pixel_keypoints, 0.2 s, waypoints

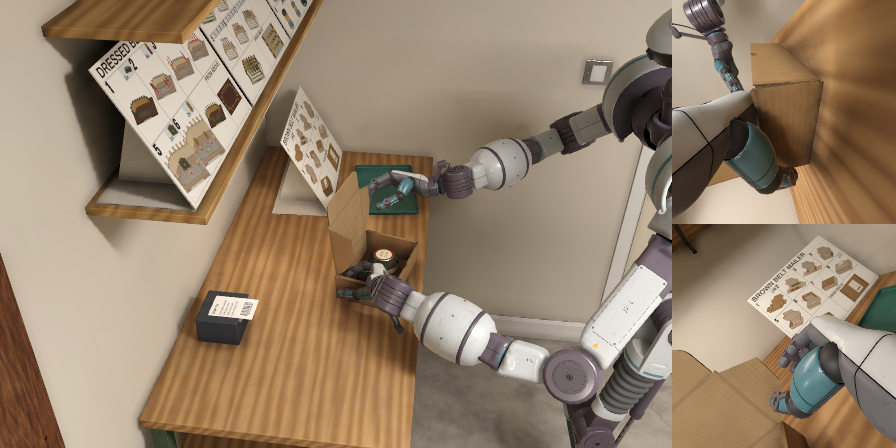R 116 -72 2157, -80 55 -23, -53 -48 70, 44, tips 22 26 153, 30 90 155, 6 90 154. L 33 168 1976, -76 18 63, -45 54 -71, 40, tips 22 -28 153, 29 -88 154, 6 -88 154. Base. Camera 2149, 0 -82 -57

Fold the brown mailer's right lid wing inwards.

R569431498545473496531455499t500500500i500500500m500499500 L546582500507599502515582499t500498500i500503500m500504500 B500500500
